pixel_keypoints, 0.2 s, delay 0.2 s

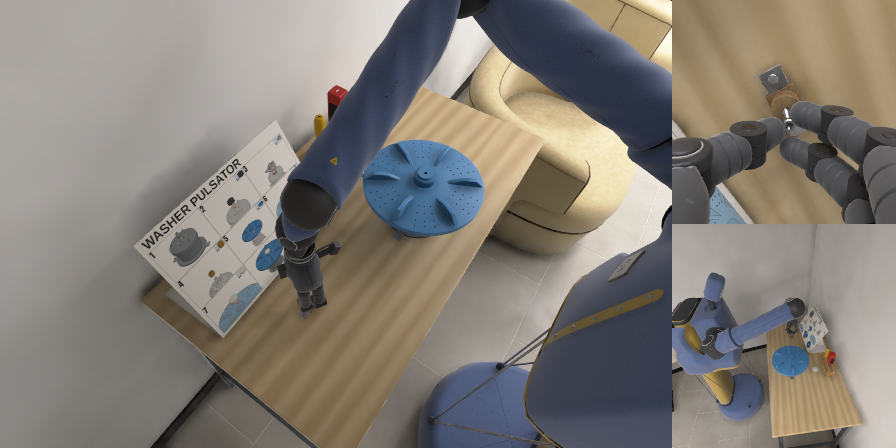R -68 158 955, 0 57 82, 41 75 -52, 0, tips 0 -11 176, 15 14 178, -15 8 177. Base. Camera 940, 0 -57 -82

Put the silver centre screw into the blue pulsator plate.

R470521417472562426475573425t500502499i500496499m500500500 B500500500
